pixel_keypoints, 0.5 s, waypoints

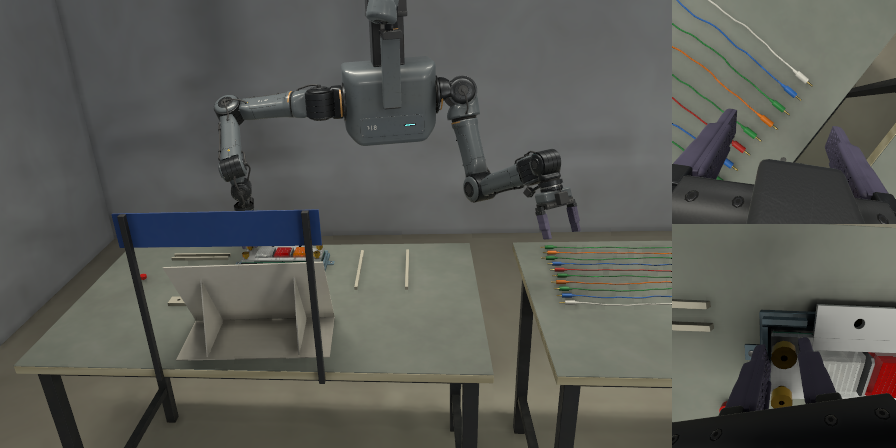R -306 71 2106, 8 91 40, 99 -11 7, 31. L 662 22 1740, 22 97 1, -93 21 -31, 94. Base. Camera 958, -7 -91 -40

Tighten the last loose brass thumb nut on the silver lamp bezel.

R409482500410533491417523509 L714450500 B500500500
